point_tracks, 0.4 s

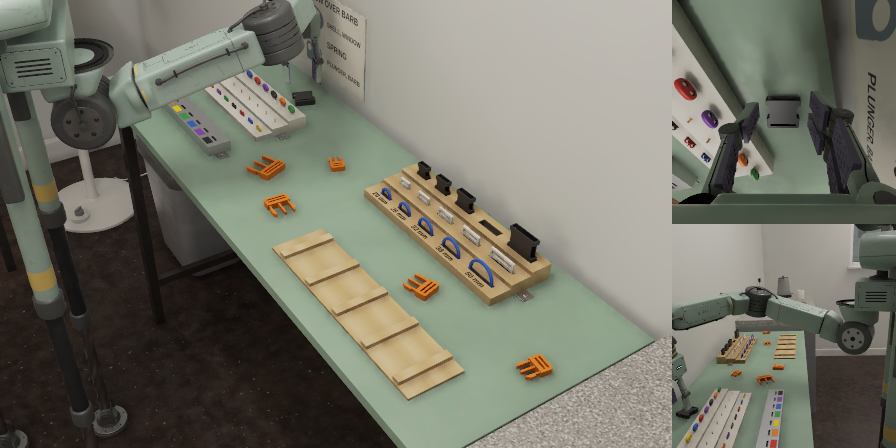R -79 -345 1868, 1 86 51, 98 -12 18, 55. Base. Camera 901, 0 -80 -60
0: (298.8, 22.2, 1.807)
1: (284.6, 74.9, 1.861)
2: (316.7, 72.0, 1.875)
base: (0.000, 0.000, 0.000)

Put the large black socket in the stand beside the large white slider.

0: (298.4, 22.9, 1.809)
1: (284.7, 75.8, 1.862)
2: (316.7, 72.7, 1.876)
